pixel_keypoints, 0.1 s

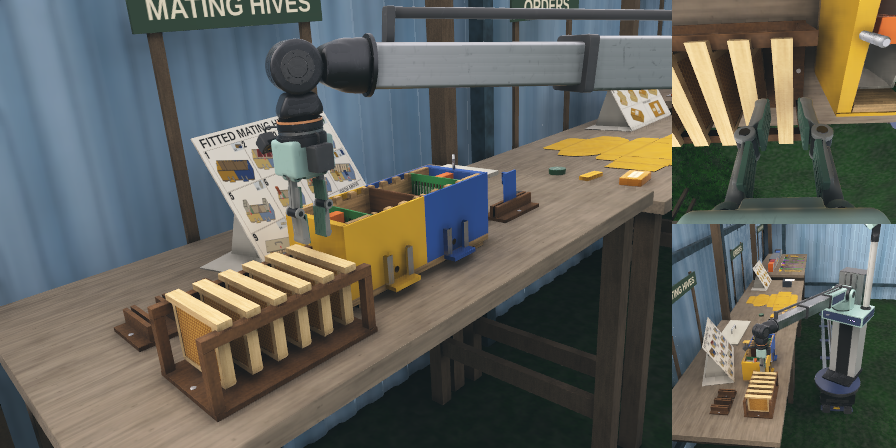R -34 7 804, 10 94 32, 74 -28 61, 27. Camera 408, -10 -95 -31

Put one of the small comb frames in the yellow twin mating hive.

R468391500465519500489505500
